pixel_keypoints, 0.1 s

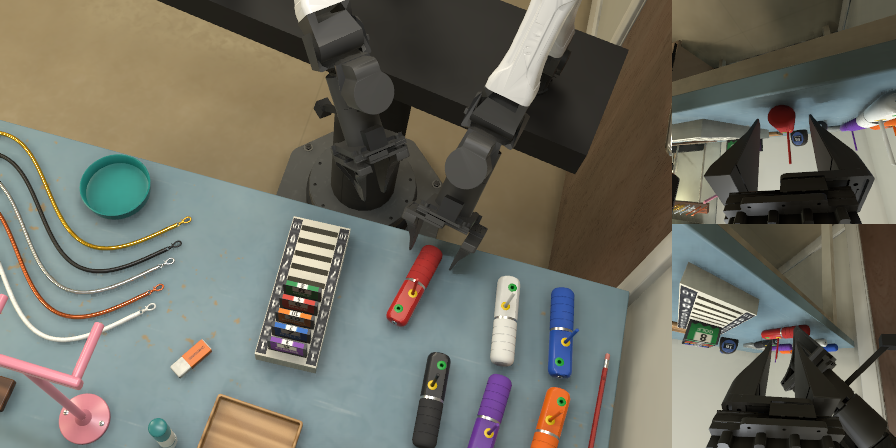R 54 -53 1231, 30 89 35, 89 -39 23, 31. L 151 45 1250, -38 87 32, 87 45 -18, 66. Camera 1168, 3 -43 -90

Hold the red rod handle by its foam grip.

R512338500520456500549438500 L626447503620567502568527503
